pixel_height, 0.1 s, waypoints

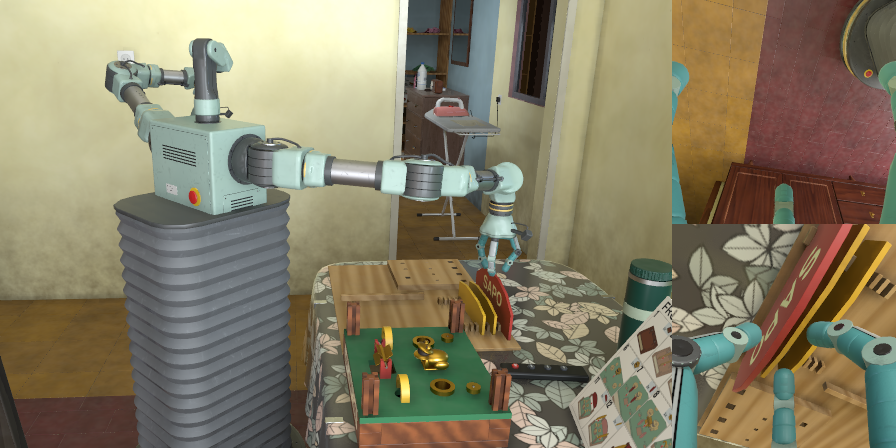R 429 588 1479, 0 100 0, -100 0 -7, 40, tips 0 -28 146, 24 14 147, -24 14 146. L -465 399 2139, 0 100 0, 73 0 -68, 142, tips 0 82 147, 71 -41 147, -71 -41 147. Base. Camera 737, 0 30 95, 100 -1 0

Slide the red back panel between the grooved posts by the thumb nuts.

R493267146500500500498t500502500i497498500m502499500 L204146337 B500500500
